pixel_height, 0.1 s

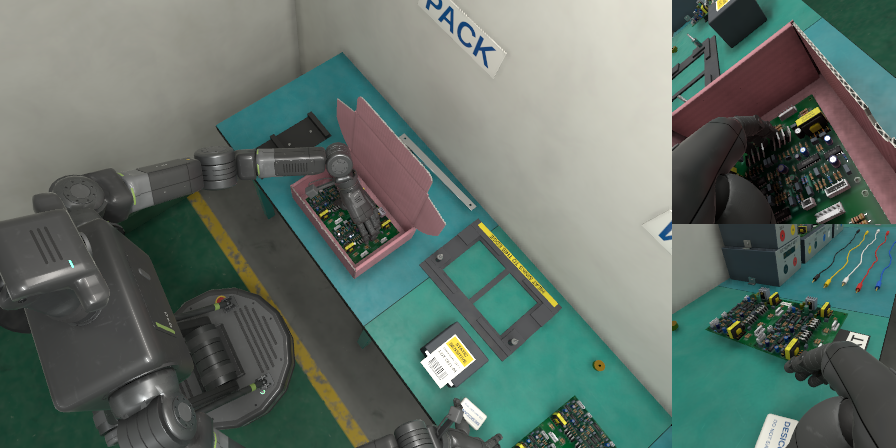R 347 1161 -58, 45 74 50, 74 0 -67, 96, tips 15 -12 123, 21 106 124, 4 106 125, -13 107 122, -28 104 102. L 65 1223 461, -5 100 -2, -62 -1 78, 96, tips 16 26 116, 22 -116 118, 4 -117 120, -12 -117 116, -28 -108 100. Base. Camera 1244, 1 94 35, 100 -1 0

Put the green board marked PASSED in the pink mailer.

R476420083t500500500r500500500l500500500 L351222018500500500500t494486504i500520506m500510502r501516505 B500500500
